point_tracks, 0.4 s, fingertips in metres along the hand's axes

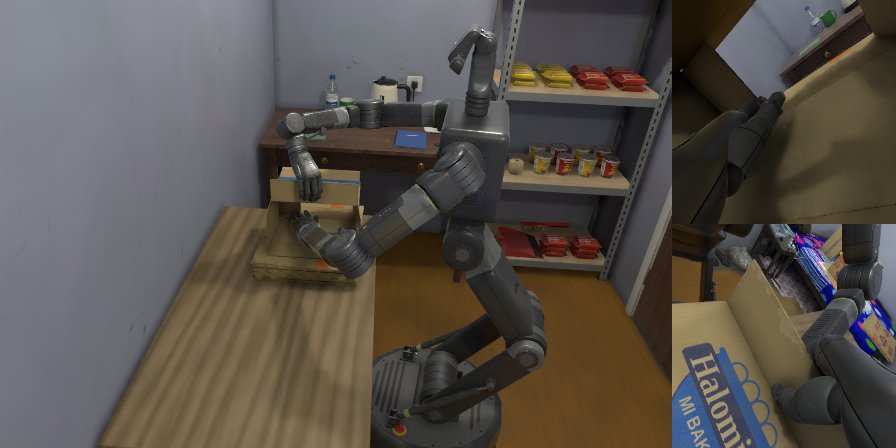R -77 -88 1726, -2 87 50, 51 44 -74, 0, tips 22 53 120, 21 67 124, 7 57 126, -12 54 119, -27 61 109. L -102 53 1880, -13 54 83, 19 84 -52, 27, tips 56 -104 74, 27 -144 97, 4 -149 107, -18 -145 98, -39 -121 88. Base. Camera 1042, 3 -86 -51
0: (310.1, 159.1, 1.666)
1: (308.7, 193.4, 1.733)
2: (311.7, 196.0, 1.719)
3 thumb: (0.022, 0.053, 0.120)
4 index: (0.021, 0.067, 0.124)
5 middle: (0.007, 0.057, 0.126)
6 ring: (-0.012, 0.054, 0.119)
7 little: (-0.027, 0.061, 0.109)
10: (308.3, 219.2, 1.780)
11: (306.1, 244.5, 1.868)
12: (303.8, 232.7, 1.892)
13 thumb: (0.056, -0.104, 0.074)
14 index: (0.027, -0.144, 0.097)
15 middle: (0.004, -0.149, 0.107)
16 ring: (-0.018, -0.145, 0.098)
17 little: (-0.039, -0.121, 0.088)
base: (0.000, 0.000, 0.000)

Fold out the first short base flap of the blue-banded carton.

0: (310.0, 161.6, 1.670)
1: (308.7, 195.6, 1.738)
2: (311.8, 198.2, 1.724)
3 thumb: (0.021, 0.083, 0.100)
4 index: (0.020, 0.051, 0.119)
5 middle: (0.005, 0.041, 0.119)
10: (308.2, 212.0, 1.824)
11: (305.0, 237.5, 1.910)
12: (301.2, 226.1, 1.933)
15 middle: (0.004, -0.153, 0.101)
17 little: (-0.040, -0.122, 0.086)
